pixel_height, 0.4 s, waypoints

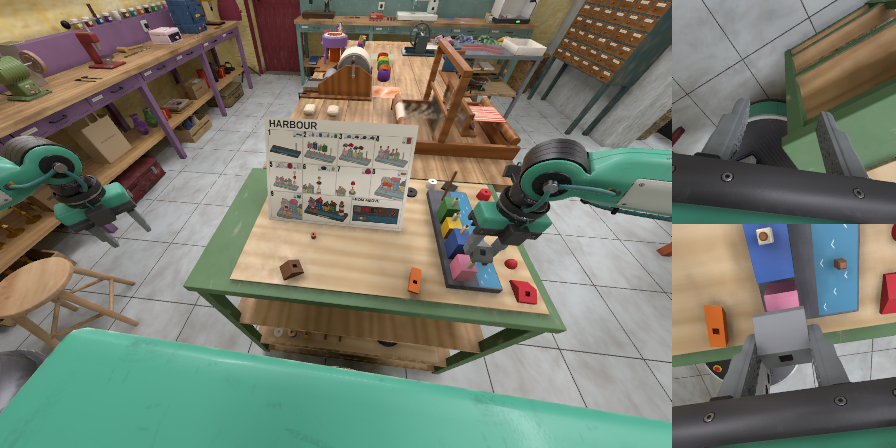R 316 408 275, -1 100 0, 99 1 -11, 41. L -503 433 335, 0 100 1, 73 0 68, 59. Base. Camera 556, 0 76 65, 100 0 0

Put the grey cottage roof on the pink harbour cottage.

R477250135500501500490 L129233123 B500500500
